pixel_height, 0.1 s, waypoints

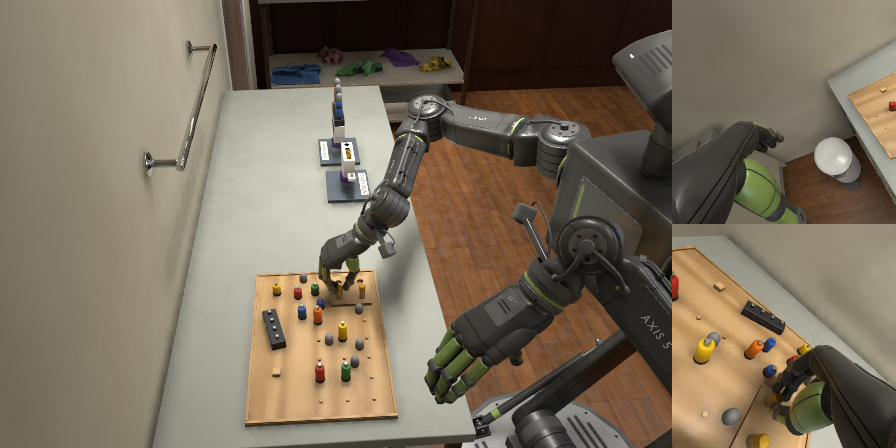R -3 897 943, 0 100 1, -100 0 -8, 8, tips 15 32 124, 24 57 125, 6 54 125, -10 40 66, -21 39 60. L 172 613 489, 0 100 0, 96 0 28, 96, tips 15 12 123, 21 -106 124, 4 -106 125, -13 -107 122, -28 -104 102. Base. Camera 949, -1 61 79, 100 1 0

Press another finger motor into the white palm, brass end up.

R338285052500500500492t501513497i499495499m500499499r500500497l501500497 L474368335 B500500500
